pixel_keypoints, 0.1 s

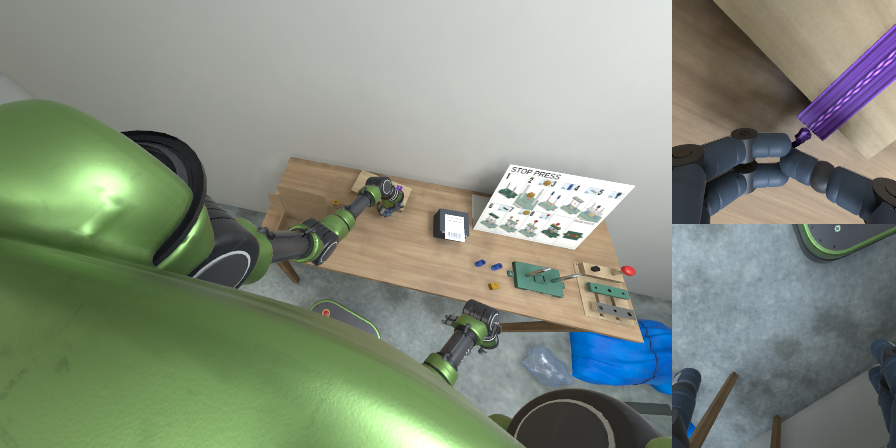R 477 415 837, 1 45 89, -68 -65 33, 126, tips 0 -75 146, 12 74 147, -12 74 146. L 240 -48 1015, 8 47 88, 97 -25 5, 0, tips 0 6 128, 12 -4 130, -12 -3 129. Base. Camera 919, 0 -44 -90

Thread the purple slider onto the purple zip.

R644664500643688500609641500t500500500i500500500m500500500 L555460501t500498499i500502499m500501499 B500500500
